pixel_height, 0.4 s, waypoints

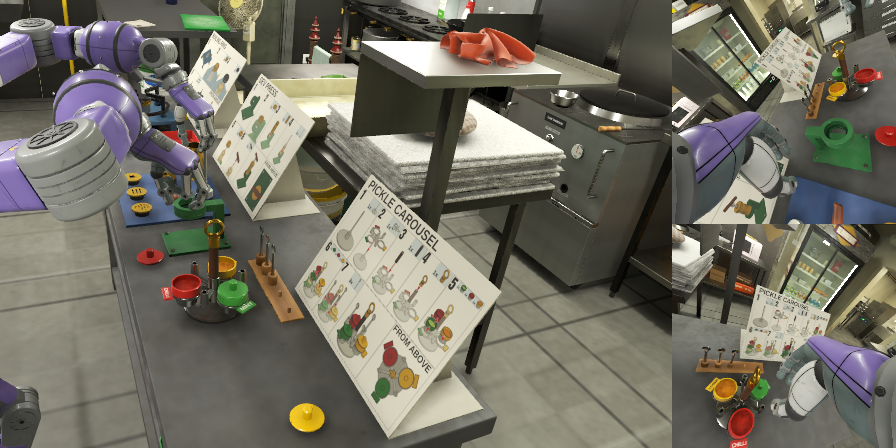R -223 489 901, 7 99 9, 99 -6 -12, 30, tips 15 25 124, 24 69 125, 6 69 125, -10 40 66. L -285 546 1290, 1 100 0, -92 1 40, 33, tips 15 -23 124, 24 -70 125, 6 -70 125, -10 -40 66. Base. Camera 748, 5 49 87, 99 -11 0

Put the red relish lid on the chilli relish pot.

R162215166509525497499t500500500i500500500r500500499 L193143202t500500500i500500500r500500500 B500500500
